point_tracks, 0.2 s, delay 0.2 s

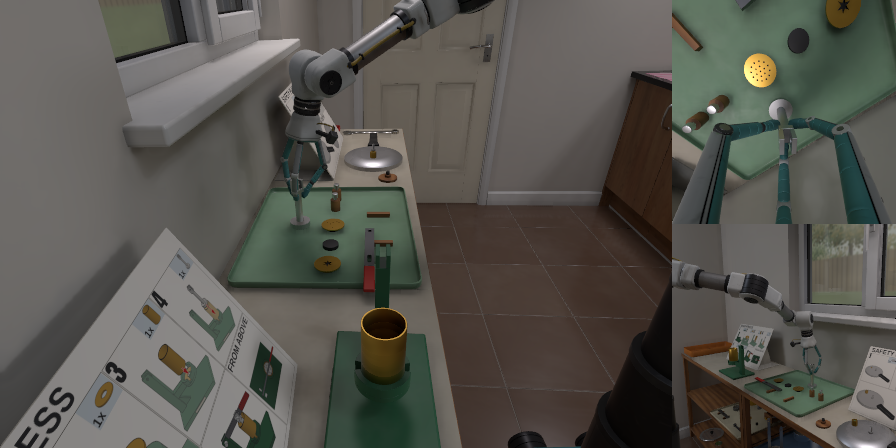R -94 -75 1010, -14 86 50, -93 7 -37, 15, tips 0 -13 199, 13 7 199, -12 6 200. Base. Camera 525, -4 -87 -50
0: (301.8, 146.6, 0.950)
1: (303.8, 192.5, 1.016)
2: (290.3, 193.0, 1.003)
3: (0.000, -0.013, 0.199)
4: (0.013, 0.007, 0.199)
5: (-0.012, 0.006, 0.200)
base: (0.000, 0.000, 0.000)

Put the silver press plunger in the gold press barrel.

0: (301.4, 142.1, 0.945)
1: (300.7, 188.6, 1.008)
2: (292.8, 188.9, 1.000)
3: (0.000, -0.002, 0.195)
4: (-0.002, -0.002, 0.193)
5: (0.004, -0.002, 0.193)
